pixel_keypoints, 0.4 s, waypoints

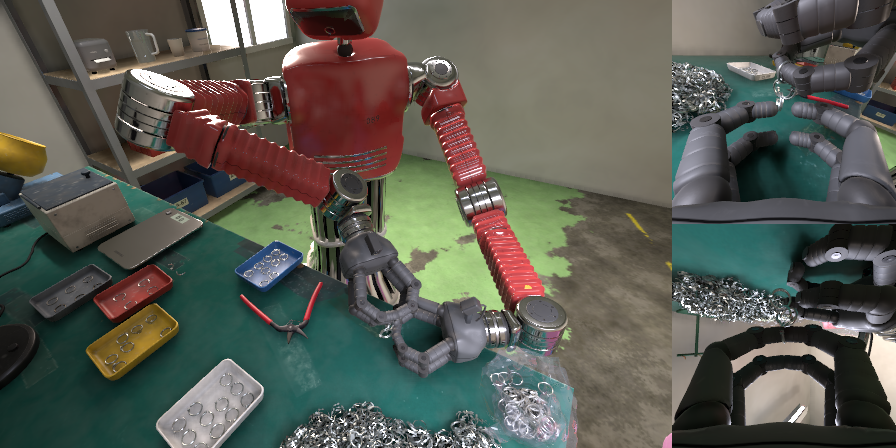R 91 152 509, 34 86 -38, 92 -23 30, 0, tips 18 -4 129, 18 6 129, -18 5 130, -18 -5 130. L 93 189 565, -99 11 11, 1 -69 72, 13, tips 19 15 131, 18 -14 131, -18 -14 131, -18 14 131. Camera 1207, -6 -81 -58

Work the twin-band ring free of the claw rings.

Rt500507495i500488493m500486491r500515491 L621648521549658493554681487t500500500i500500500m500500500r500500500
